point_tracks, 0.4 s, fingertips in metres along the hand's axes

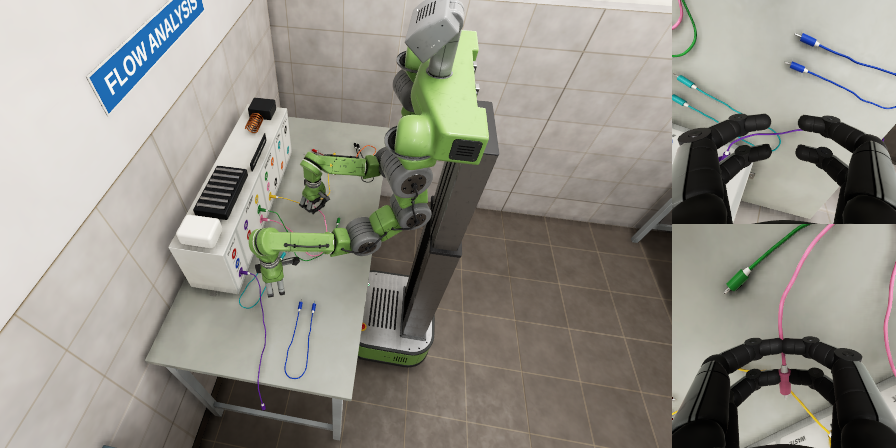R -90 -67 1616, -2 62 79, -73 53 -43, 0, tips 19 -6 131, 18 4 131, -18 11 129, -18 -10 129. L -204 208 1302, 0 62 78, 21 77 -61, 26, tips 18 21 130, 18 -21 131, -18 -21 131, -18 21 130. Base. Camera 1284, 0 -63 -78
0: (312.8, 187.4, 1.522)
1: (315.3, 205.9, 1.620)
2: (311.7, 208.4, 1.612)
3 thumb: (0.019, -0.006, 0.131)
4 index: (0.018, 0.004, 0.131)
5 middle: (-0.018, 0.011, 0.129)
6 ring: (-0.018, -0.010, 0.129)
10: (270.3, 265.3, 1.209)
11: (275.7, 290.2, 1.288)
12: (274.2, 278.5, 1.316)
13 thumb: (0.018, 0.021, 0.130)
14 index: (0.018, -0.021, 0.131)
15 middle: (-0.018, -0.021, 0.131)
16 ring: (-0.018, 0.021, 0.130)
base: (0.000, 0.000, 0.000)

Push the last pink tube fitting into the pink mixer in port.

0: (295.5, 170.8, 1.506)
1: (297.4, 189.8, 1.607)
2: (295.7, 193.2, 1.595)
3 thumb: (0.019, 0.022, 0.104)
4 index: (0.018, -0.034, 0.088)
5 middle: (-0.018, -0.027, 0.093)
6 ring: (-0.018, 0.028, 0.093)
10: (270.1, 265.2, 1.209)
11: (275.4, 290.0, 1.289)
12: (273.9, 278.4, 1.317)
16 ring: (-0.018, 0.021, 0.131)
